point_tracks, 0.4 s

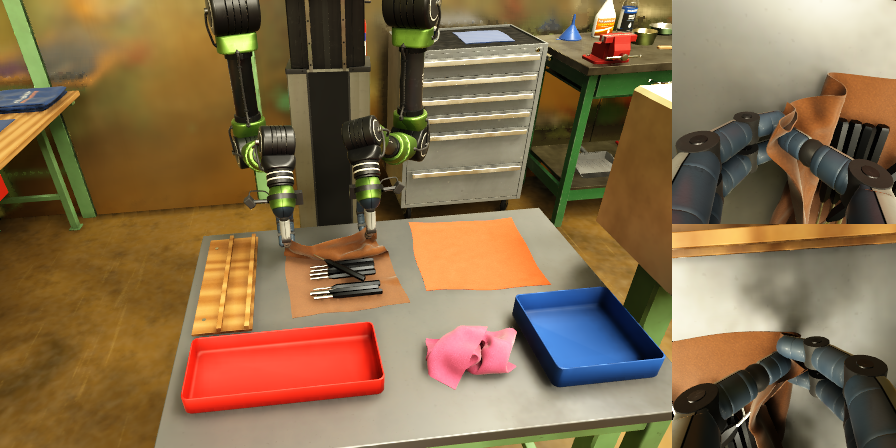R -115 43 1167, 4 84 54, -13 -53 84, 0, tips 0 -4 141, 12 4 143, -12 6 144. L 76 22 1185, 4 84 54, 13 54 -83, 0, tips 0 4 142, 12 -7 145, -12 -7 145. Base. Camera 1560, -4 -84 -54
0: (281.1, 196.8, 1.102)
1: (286.2, 243.7, 1.158)
2: (285.8, 238.9, 1.175)
3: (0.000, -0.004, 0.141)
4: (0.012, 0.004, 0.143)
5: (-0.012, 0.006, 0.144)
10: (366.8, 188.2, 1.120)
11: (367.8, 234.6, 1.177)
12: (366.2, 230.0, 1.193)
13: (0.000, 0.004, 0.142)
14: (0.012, -0.007, 0.145)
15: (-0.012, -0.007, 0.145)
base: (0.000, 0.000, 0.000)

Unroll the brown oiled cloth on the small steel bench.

0: (284.9, 193.1, 1.128)
1: (289.7, 239.1, 1.184)
2: (289.3, 234.5, 1.201)
3: (0.000, 0.011, 0.132)
4: (0.012, -0.008, 0.138)
5: (-0.012, -0.008, 0.137)
10: (369.1, 184.7, 1.145)
11: (369.9, 230.4, 1.202)
12: (368.4, 225.9, 1.218)
13: (0.000, -0.012, 0.132)
14: (0.012, 0.008, 0.138)
15: (-0.012, 0.008, 0.137)
